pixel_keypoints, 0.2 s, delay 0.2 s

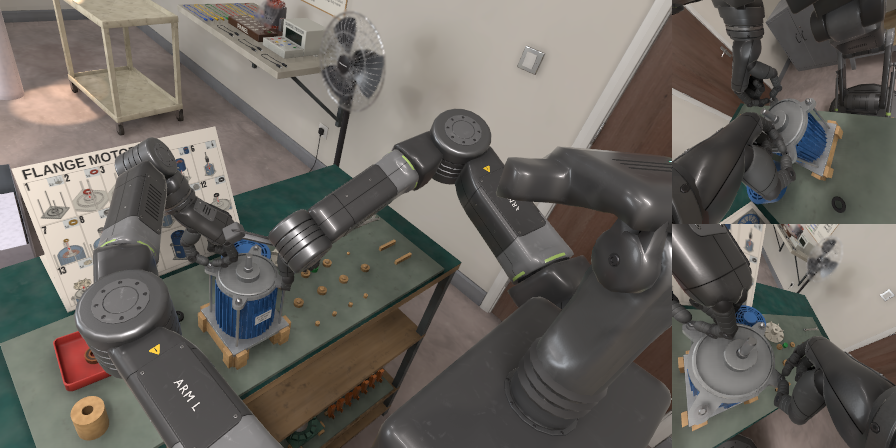R -92 105 839, -18 76 63, 9 -62 78, 1, tips 17 35 106, 19 56 108, 6 45 63, -11 43 57, -22 41 52. L -232 77 833, -16 76 63, -99 -13 -9, 0, tips 19 -35 107, 19 -55 108, 7 -45 63, -10 -43 56, -22 -42 51. Base. Camera 1664, 17 -76 -62

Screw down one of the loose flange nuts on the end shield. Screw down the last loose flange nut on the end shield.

R458511501450586504451577498t502507497i501494497m500500500r500500500l501500501 L375487501372560500380561500t501493496i501505497m500500500r500501500l500500500 B500500500
